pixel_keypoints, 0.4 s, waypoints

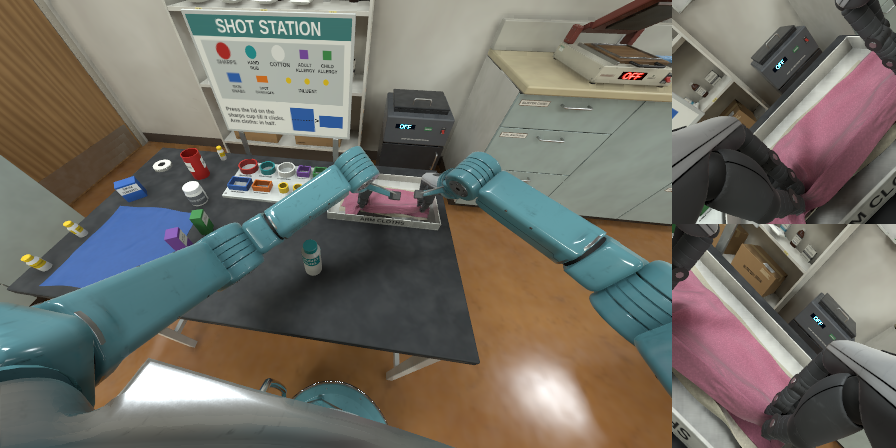R 244 -53 634, 0 61 80, 6 -79 60, 0, tips 15 37 126, 21 50 126, 5 50 127. L 78 -65 647, 1 60 80, -22 78 -59, 0, tips 14 -38 126, 22 -49 125, 6 -48 125. Base. Camera 507, 0 -63 -78

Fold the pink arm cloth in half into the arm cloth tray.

R603402476588461476586450485t505539480i497475487m500484491 L531398479526454483527447483t505461480i496525487m499510494 B500500500
